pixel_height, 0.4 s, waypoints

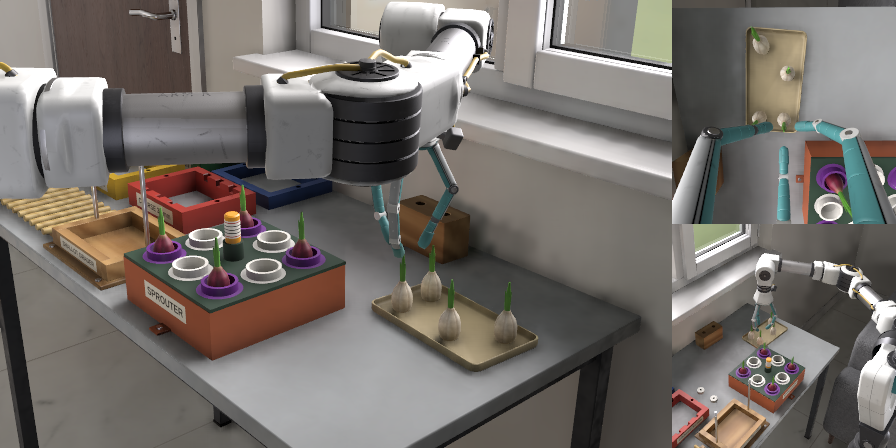R 98 493 1133, 0 100 0, -98 0 -18, 39, tips 0 -26 199, 23 13 200, -23 13 200. Base. Camera 605, 0 38 92, 100 0 0

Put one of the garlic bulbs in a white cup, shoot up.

R402280051500500500501t500501500i500500500m500500500 B500500500
